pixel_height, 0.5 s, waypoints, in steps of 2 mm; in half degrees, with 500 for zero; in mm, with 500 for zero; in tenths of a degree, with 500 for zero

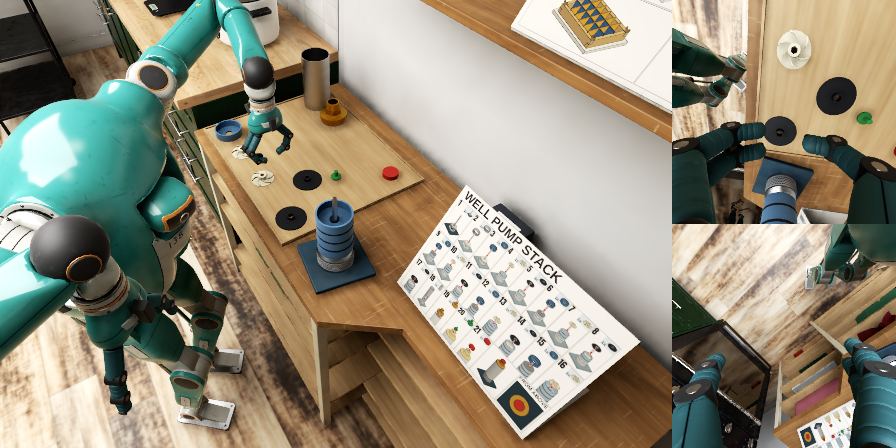R -276 596 283, 0 100 -1, 10 1 99, 126, tips 0 -75 146, 12 74 147, -12 74 147. L -175 766 908, 2 100 -7, 80 3 60, 35, tips 0 27 130, 12 -25 130, -12 -25 130. Base. Camera 1730, 0 75 66, 100 1 0

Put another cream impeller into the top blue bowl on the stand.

R143350568500500500500 L245136459494519498499t500500500i500501500m500501500 B500500500
